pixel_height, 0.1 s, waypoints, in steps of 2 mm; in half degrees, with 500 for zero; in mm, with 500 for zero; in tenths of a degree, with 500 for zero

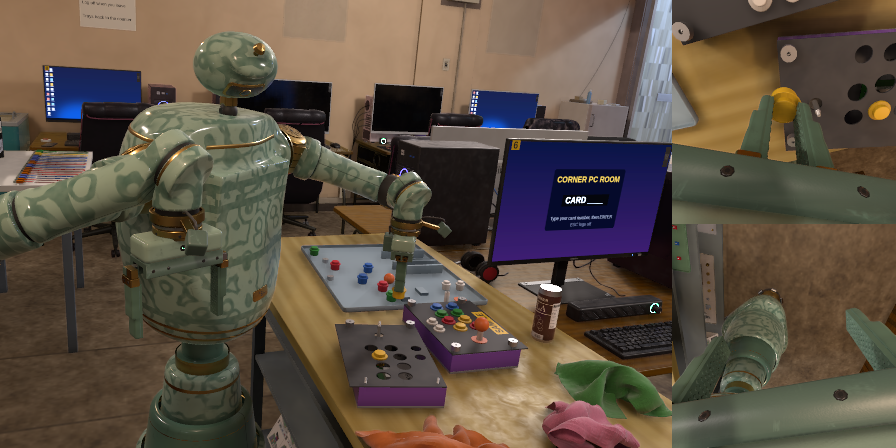R -191 352 731, 1 100 1, -73 1 -68, 110. L 177 470 1212, 0 100 1, -19 1 -98, 21. Base. Camera 1463, 2 27 96, 100 -7 0

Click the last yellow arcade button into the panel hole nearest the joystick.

R177315556500500500500 L396301491500520500479 B500500500
